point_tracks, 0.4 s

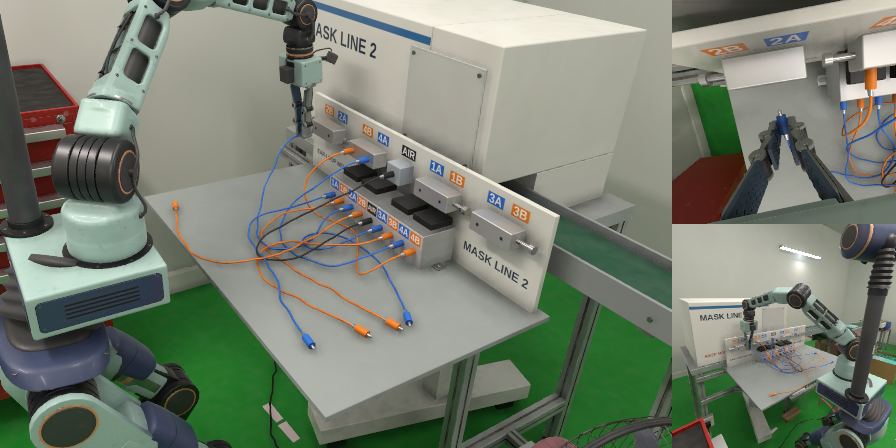R -80 -237 1543, 2 85 53, 64 40 -66, 12. Base. Camera 696, 5 -88 -48
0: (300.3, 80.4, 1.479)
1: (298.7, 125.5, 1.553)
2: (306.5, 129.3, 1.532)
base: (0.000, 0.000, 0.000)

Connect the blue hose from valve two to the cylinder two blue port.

0: (308.4, 83.1, 1.484)
1: (308.9, 128.7, 1.554)
2: (313.0, 131.2, 1.539)
